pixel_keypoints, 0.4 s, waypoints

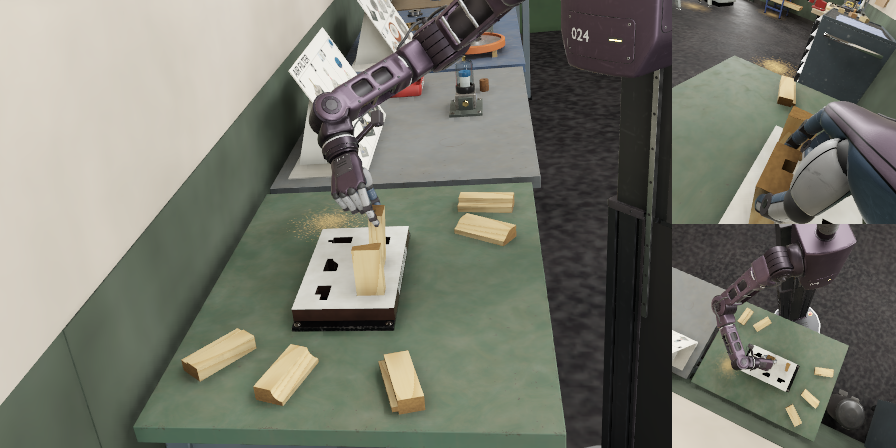R 70 -17 1364, 51 81 28, -16 41 -90, 26, tips 12 12 104, 12 65 105, 5 37 53, -9 37 47, -18 35 43. Base. Camera 1565, -12 -89 -44

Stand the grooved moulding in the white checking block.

R500406501537485496535497506t501519496i503482497m500500500r500500500l500500500 B500500500
